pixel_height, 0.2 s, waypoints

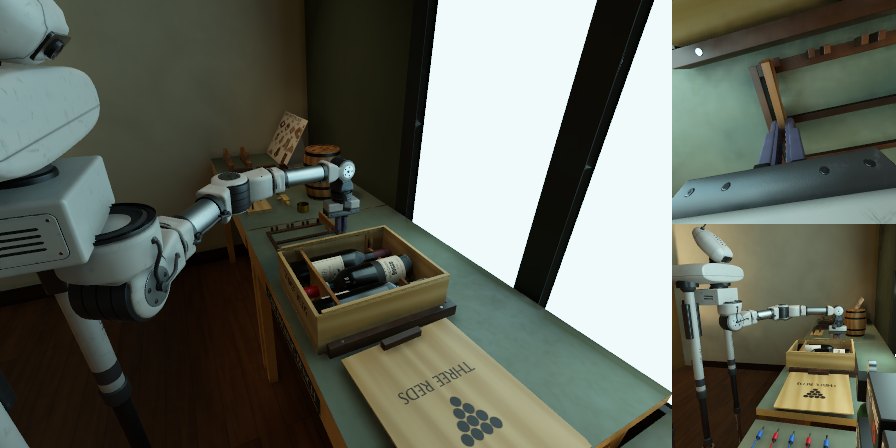R 20 527 1009, 0 100 0, -91 0 -42, 7. Base. Camera 576, 0 44 90, 100 -1 0

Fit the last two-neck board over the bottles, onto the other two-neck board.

R340225075500500500494
